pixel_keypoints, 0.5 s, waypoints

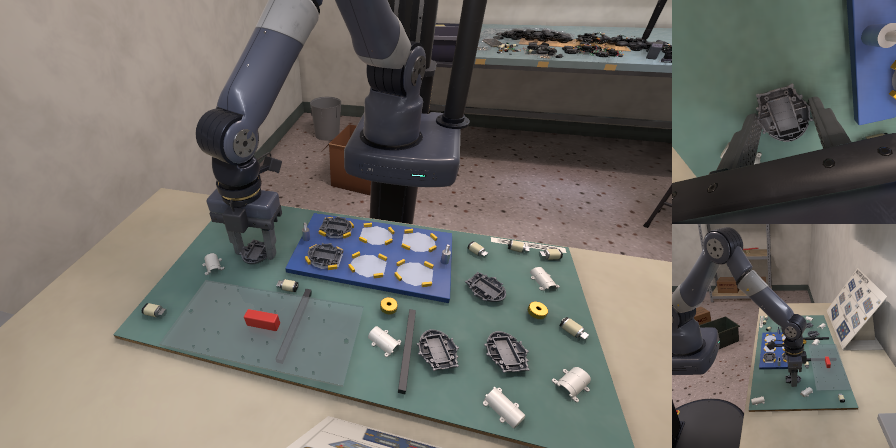R -150 47 662, 3 78 63, 97 12 -20, 54. Base. Camera 476, -3 -77 -63

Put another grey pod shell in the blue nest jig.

R411424461407509460440513470 B500500500
